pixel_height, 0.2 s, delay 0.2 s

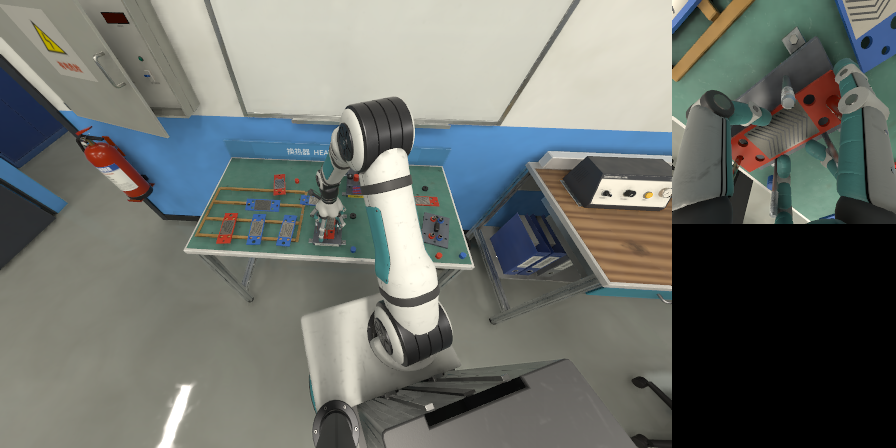R -25 780 561, 0 100 0, 100 0 -6, 55, tips 0 -36 138, 89 -29 145, 21 28 138, -21 28 138, -89 -29 146. Base. Camera 828, 0 82 58, 100 0 0

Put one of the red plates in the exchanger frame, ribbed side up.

R329224031500500500485t500516490i500500500m499490496r499489497l500500500
